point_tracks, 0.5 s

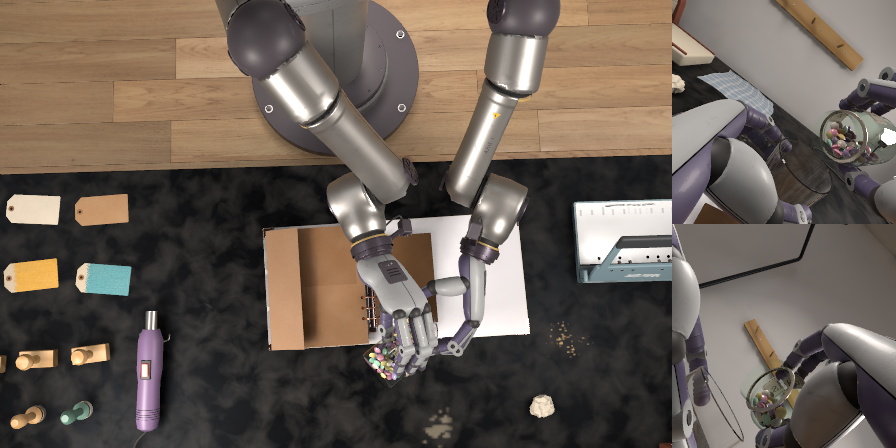R 101 195 881, -1 95 32, 50 28 -82, 57, tips 18 13 137, 26 86 138, 6 88 138, -15 85 134. L 138 172 961, -85 49 21, -47 -87 11, 62, tips 17 -14 137, 26 -92 138, 6 -92 138, -15 -87 134. Camera 1076, -1 -11 -99
0: (405.0, 278.7, 0.843)
1: (386.6, 339.5, 0.912)
2: (416.9, 362.8, 0.849)
3: (0.018, 0.013, 0.137)
4: (0.026, 0.086, 0.138)
5: (0.006, 0.088, 0.138)
6: (-0.015, 0.085, 0.134)
10: (482.4, 293.3, 0.935)
11: (405.6, 304.7, 0.965)
12: (429.6, 348.4, 0.956)
13: (0.017, -0.014, 0.137)
14: (0.026, -0.092, 0.138)
15: (0.006, -0.092, 0.138)
16: (-0.015, -0.087, 0.134)

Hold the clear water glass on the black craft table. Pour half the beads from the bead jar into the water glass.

0: (408.4, 276.0, 0.848)
1: (389.0, 342.1, 0.903)
2: (416.2, 358.8, 0.854)
3: (0.019, 0.041, 0.132)
4: (0.025, 0.072, 0.136)
5: (0.005, 0.078, 0.136)
6: (-0.015, 0.082, 0.133)
10: (482.3, 293.3, 0.935)
11: (407.6, 308.7, 0.964)
12: (427.3, 344.5, 0.957)
13: (0.020, -0.039, 0.133)
14: (0.025, -0.078, 0.136)
15: (0.005, -0.081, 0.136)
16: (-0.016, -0.086, 0.134)
